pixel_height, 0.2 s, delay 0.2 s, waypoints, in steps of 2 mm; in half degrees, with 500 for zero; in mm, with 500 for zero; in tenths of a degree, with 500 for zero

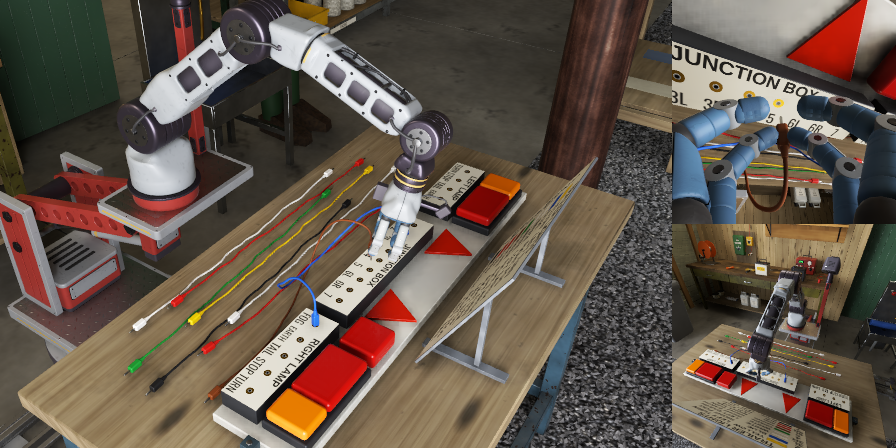R 98 847 1059, -26 96 -6, -16 -11 -98, 20, tips 18 -18 131, 18 18 131, -18 10 144, -18 -13 146. Base. Camera 1807, 1 60 80, 100 -1 0

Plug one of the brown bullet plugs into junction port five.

R382249480500500500501t500500500i500500499m500482490r500519491 B500501500
